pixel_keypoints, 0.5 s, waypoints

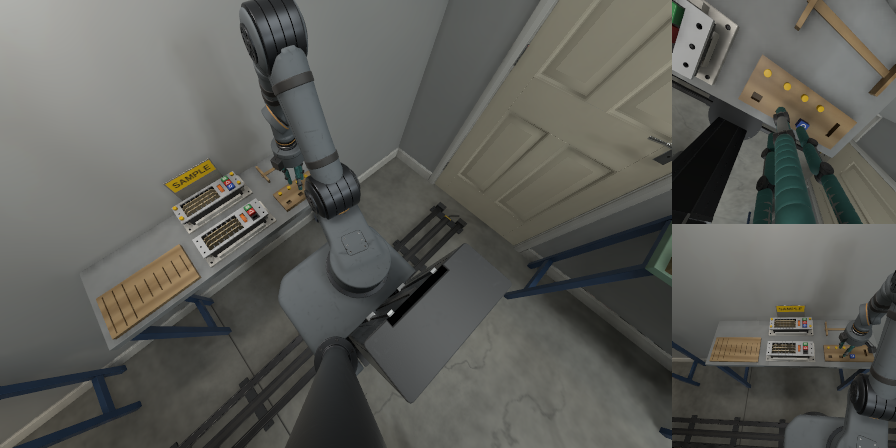R -150 -164 864, 0 42 91, -47 -80 38, 40. Base. Camera 799, 0 -42 -91

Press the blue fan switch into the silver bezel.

R473406557481443553471429548 B500500500
